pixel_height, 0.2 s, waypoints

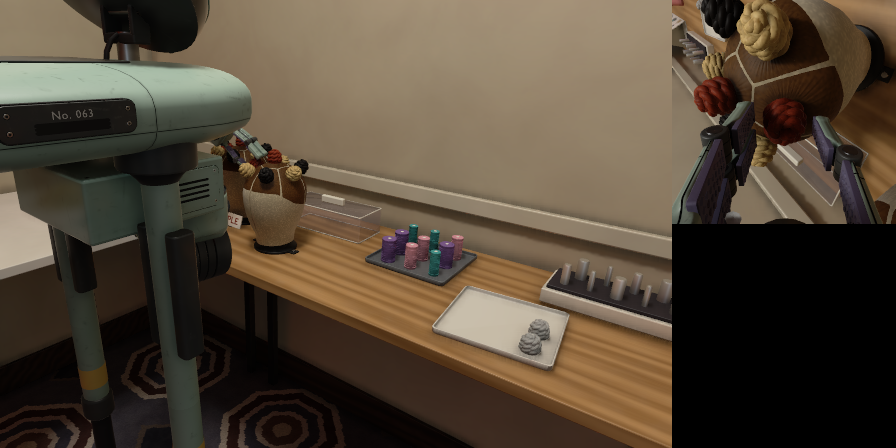R -219 283 1289, 72 65 -24, -58 75 31, 50. Base. Camera 518, 1 34 94, 100 -3 0

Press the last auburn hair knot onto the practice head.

R245152252500500500530 B500500500
